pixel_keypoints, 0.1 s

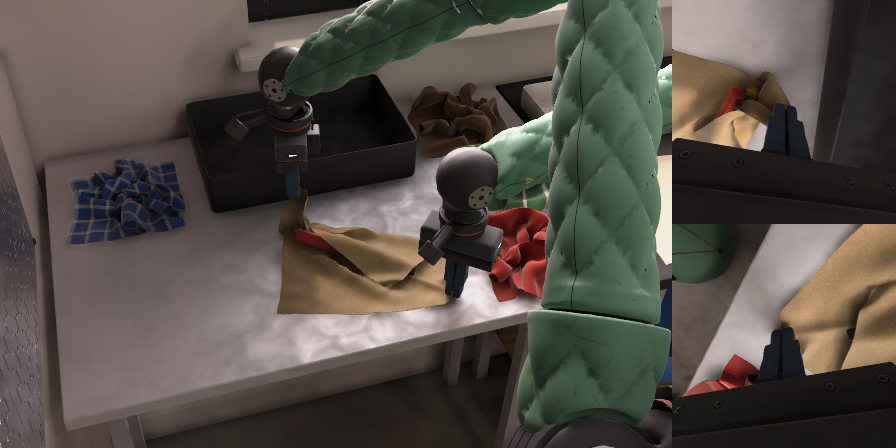R 180 96 1297, 0 75 66, -91 -28 32, 2. L -70 -59 1389, 0 75 66, -6 -66 75, 1. Camera 943, 0 -75 -66

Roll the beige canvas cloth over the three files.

R624504500622595500611590499 L459357511461443509461452512
